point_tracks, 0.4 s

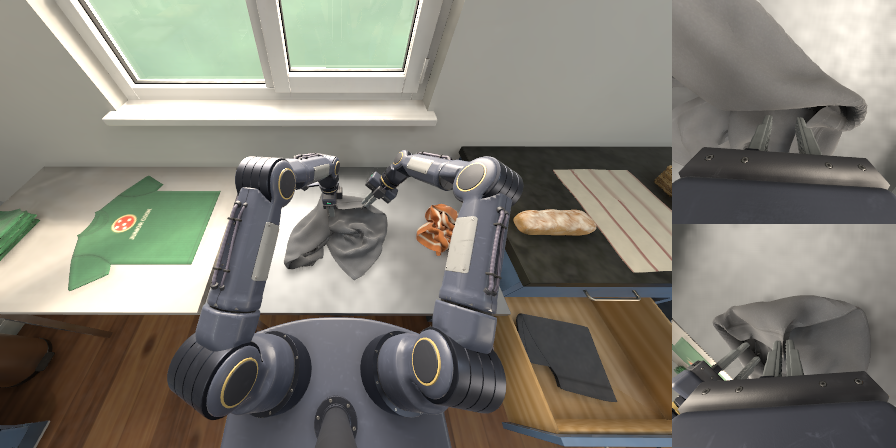R 119 -84 883, -50 49 71, 78 61 12, 6. L -15 -58 897, 7 57 82, 3 -82 57, 33. Base. Head 0 55. Camera 1111, 0 -57 -82
0: (385.1, 182.6, 0.797)
1: (362.6, 199.5, 0.881)
2: (367.7, 203.6, 0.884)
10: (328.5, 187.5, 0.799)
11: (331.6, 203.5, 0.912)
12: (331.0, 213.9, 0.882)
base: (0.000, 0.000, 0.000)
head: (-0.001, 0.961)

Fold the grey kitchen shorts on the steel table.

0: (385.2, 182.6, 0.797)
1: (362.5, 199.4, 0.881)
2: (367.8, 203.7, 0.884)
10: (328.5, 192.1, 0.816)
11: (330.5, 207.1, 0.929)
12: (329.9, 217.5, 0.899)
head: (-0.003, 0.961)
